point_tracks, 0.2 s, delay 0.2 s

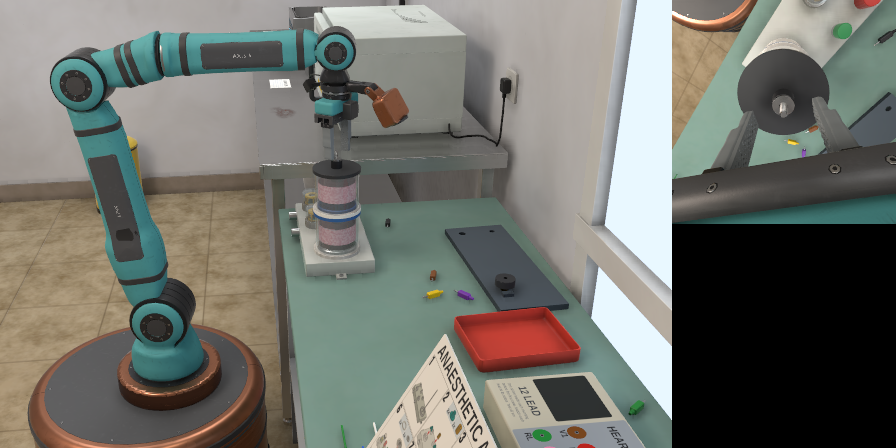R 3 -166 1739, 1 91 41, 53 -36 77, 59. Base. Camera 849, -1 -91 -41
0: (335.8, 95.8, 1.689)
1: (326.9, 153.5, 1.708)
2: (345.5, 143.6, 1.769)
base: (0.000, 0.000, 0.000)

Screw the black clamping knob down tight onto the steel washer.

0: (364.6, 98.9, 1.659)
1: (357.5, 158.0, 1.676)
2: (371.0, 147.0, 1.741)
